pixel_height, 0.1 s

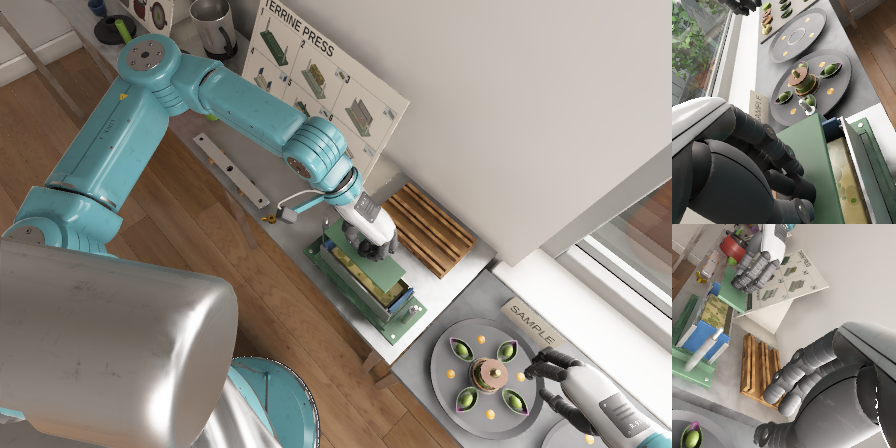R 302 584 38, -11 96 25, -37 -28 89, 17, tips 15 31 125, 24 62 126, 6 63 125. L 62 625 261, -1 100 0, -89 -1 45, 17, tips 15 -30 124, 24 -63 125, 6 -62 125. Base. Camera 788, 2 90 44, 100 -2 0

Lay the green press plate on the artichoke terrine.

R541382205500500500501t500500500i500500500m500500500 L368256134499499499485t501487496i499507498m500507497 B500500500
